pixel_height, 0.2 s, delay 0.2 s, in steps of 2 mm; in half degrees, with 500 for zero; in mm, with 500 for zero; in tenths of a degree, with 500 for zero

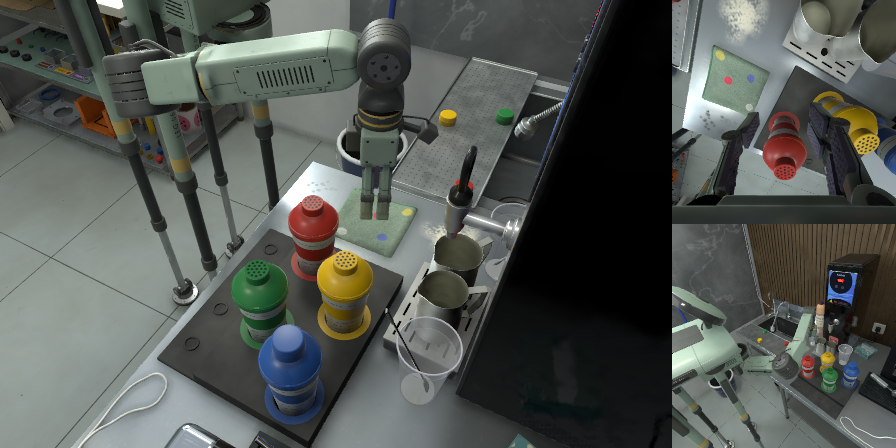R 62 569 595, 0 100 -1, -3 -1 -100, 63. Base. Camera 1578, 0 73 68, 100 0 0

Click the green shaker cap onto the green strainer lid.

R399163495501515500500 B500500500
